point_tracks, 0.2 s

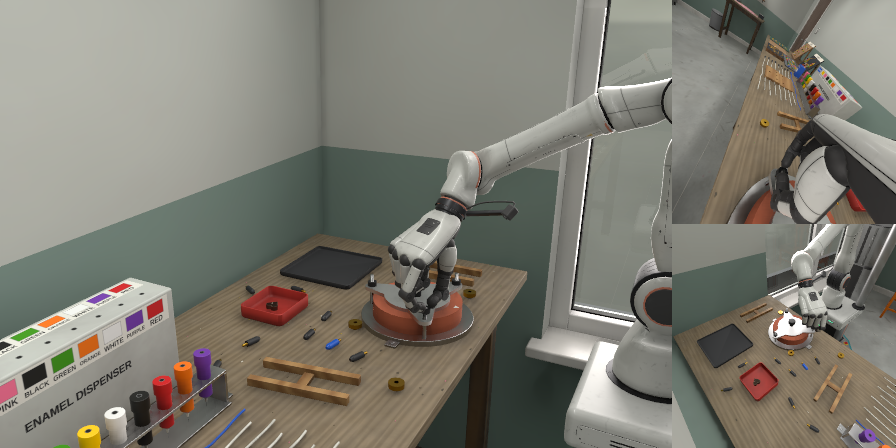R 174 169 1256, -3 96 28, -77 16 -62, 3, tips 24 49 155, 25 82 157, 9 64 89, -14 60 80, -31 60 73. Base. Camera 648, -1 -94 -33
0: (427.7, 251.3, 1.223)
1: (427.3, 307.6, 1.263)
2: (419.4, 310.4, 1.249)
3: (0.024, 0.049, 0.155)
4: (0.025, 0.082, 0.157)
5: (0.009, 0.064, 0.089)
6: (-0.014, 0.060, 0.080)
7: (-0.031, 0.060, 0.073)
base: (0.000, 0.000, 0.000)

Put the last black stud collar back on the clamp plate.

0: (427.6, 254.3, 1.225)
1: (426.7, 310.5, 1.265)
2: (419.8, 313.0, 1.252)
3: (0.026, 0.062, 0.148)
4: (0.028, 0.069, 0.150)
6: (-0.015, 0.060, 0.079)
7: (-0.031, 0.059, 0.073)
